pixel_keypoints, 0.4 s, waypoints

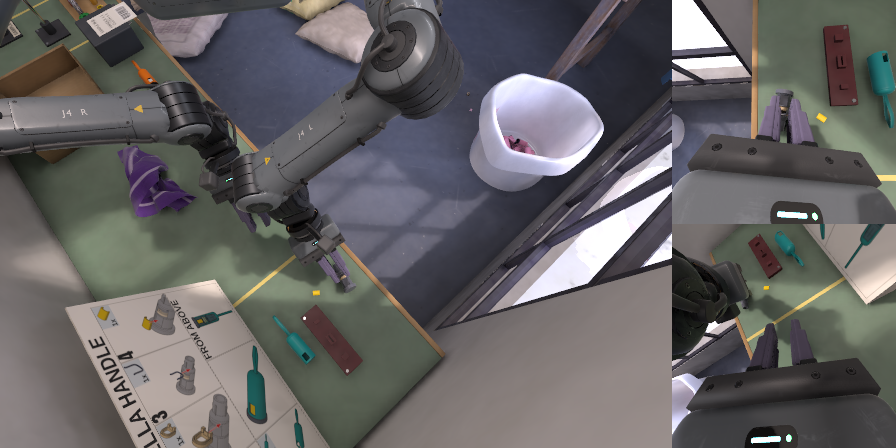R -157 -5 721, 38 82 43, -92 40 6, 21. L 6 100 738, 46 72 52, -84 54 0, 15. Base. Camera 779, -1 -35 -94

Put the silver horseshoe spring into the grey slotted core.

R393417500 L474512508497577508509565507 B500500500
